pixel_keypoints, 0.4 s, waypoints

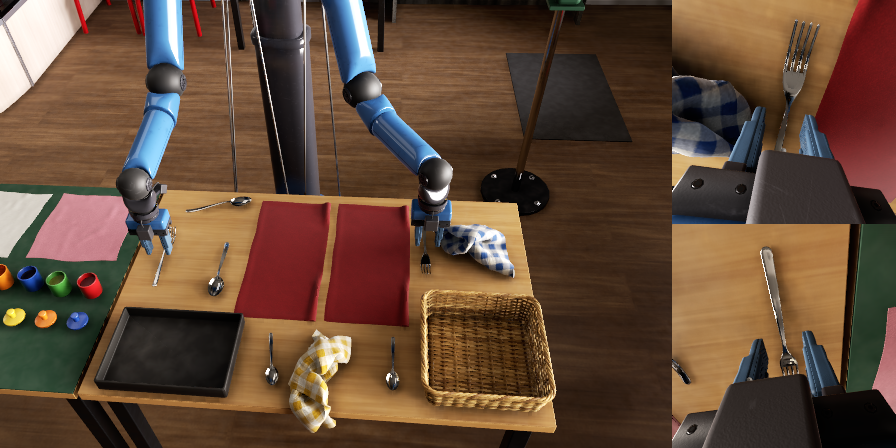R -458 62 1513, 4 69 72, -100 -1 6, 40. L 235 40 1502, 3 69 72, -100 -4 8, 39. Base. Camera 1156, -3 -70 -72

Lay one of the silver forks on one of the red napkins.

R312488502335537502312535502 L594474502578522502602524502
